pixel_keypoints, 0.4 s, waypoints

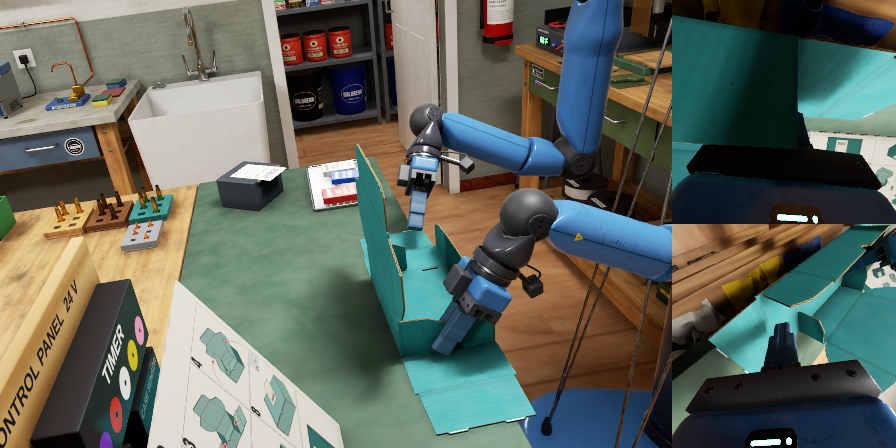R 154 -1 1130, -16 94 -31, 2 -31 -95, 0. L 157 174 862, -47 83 29, 13 39 -91, 7. Base. Camera 1493, -11 -88 -46

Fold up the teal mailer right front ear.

R613411506609498510612492505 L648582508607686506603675499 B500500500
